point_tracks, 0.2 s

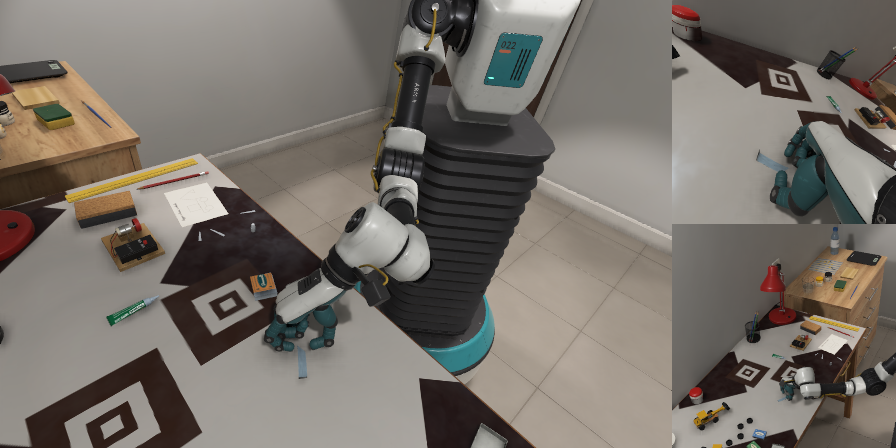R -53 198 603, -3 89 45, -99 4 -14, 12, tips 17 28 106, 17 66 107, 6 43 74, -10 40 66, -21 39 60. Camera 547, 7 -78 -62
0: (300.2, 286.9, 0.549)
1: (311.2, 348.0, 0.605)
2: (291.0, 349.8, 0.601)
3: (0.017, 0.028, 0.106)
4: (0.017, 0.066, 0.107)
5: (0.006, 0.043, 0.074)
6: (-0.010, 0.040, 0.066)
7: (-0.021, 0.039, 0.060)

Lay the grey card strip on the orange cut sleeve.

0: (300.3, 293.5, 0.558)
1: (311.0, 353.8, 0.613)
2: (290.9, 355.4, 0.609)
4: (0.018, 0.067, 0.107)
5: (0.006, 0.043, 0.075)
6: (-0.009, 0.040, 0.066)
